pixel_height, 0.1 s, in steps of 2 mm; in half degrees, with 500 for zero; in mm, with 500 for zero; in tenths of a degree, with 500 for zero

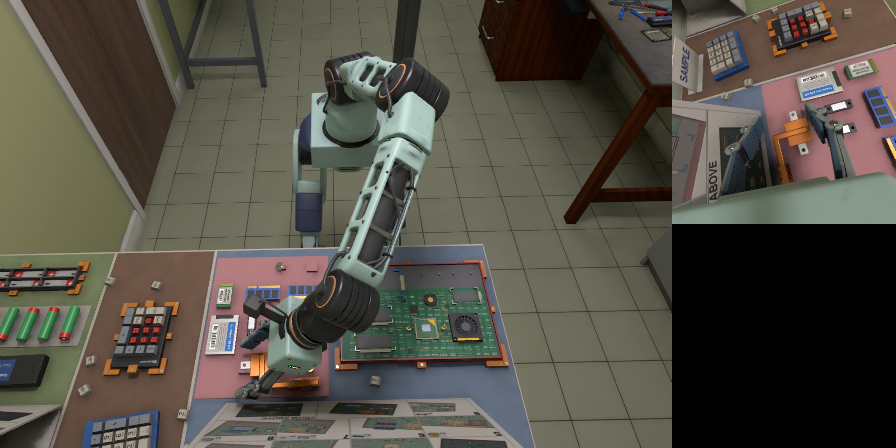R -161 750 258, -59 80 -2, -2 1 100, 74. Base. Camera 1648, -1 80 60, 100 2 0

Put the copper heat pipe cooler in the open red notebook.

R250364451500499501500 B500500500
